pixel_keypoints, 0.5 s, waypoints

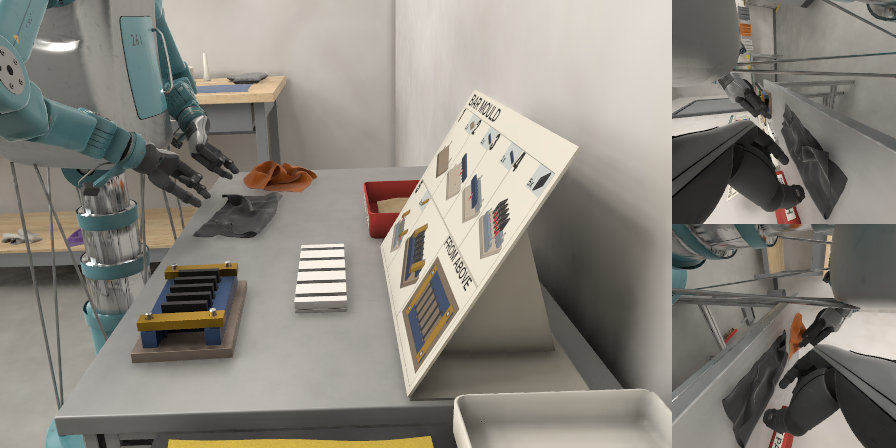R -256 -51 1096, 76 64 14, 12 -34 93, 20, tips 15 22 124, 15 72 125, 7 43 74. L -231 -114 1270, 76 63 14, 9 -31 95, 21, tips 15 -22 124, 15 -72 125, 6 -43 74. Base. Camera 383, -3 -94 -34

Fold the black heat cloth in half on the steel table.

R353373484373469487387458489t500500500i499500500m500500500 L367357498395431492388433485t500500500i499500500m500500499 B500500500
